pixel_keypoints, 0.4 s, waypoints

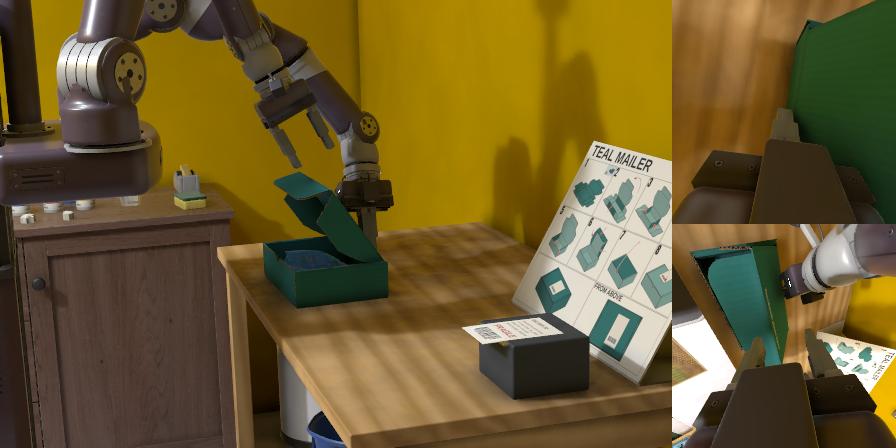R -43 -128 1982, 48 86 19, 84 -51 20, 58. L 62 43 2056, 9 97 -21, -96 3 -26, 0. Base. Camera 1322, -4 -98 -21

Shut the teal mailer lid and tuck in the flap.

R441307500455412500492379500 L526440500527534500538533500 B500500500
